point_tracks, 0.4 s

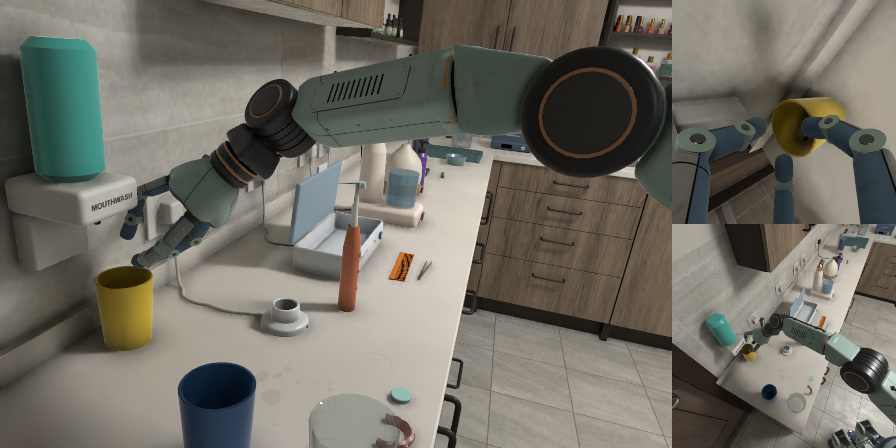R -254 30 652, -75 64 15, 65 76 1, 37, tips 0 -27 147, 23 13 146, -23 13 147. Camera 1240, 7 -94 -33
0: (208.1, 186.8, 0.634)
1: (129.3, 229.3, 0.652)
2: (157.5, 262.2, 0.652)
3: (0.000, -0.027, 0.147)
4: (0.023, 0.013, 0.146)
5: (-0.023, 0.013, 0.147)

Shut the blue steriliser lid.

0: (245.8, 173.9, 0.645)
1: (164.5, 212.2, 0.665)
2: (201.8, 251.9, 0.672)
3: (0.000, -0.035, 0.147)
4: (0.030, 0.017, 0.146)
5: (-0.030, 0.017, 0.147)
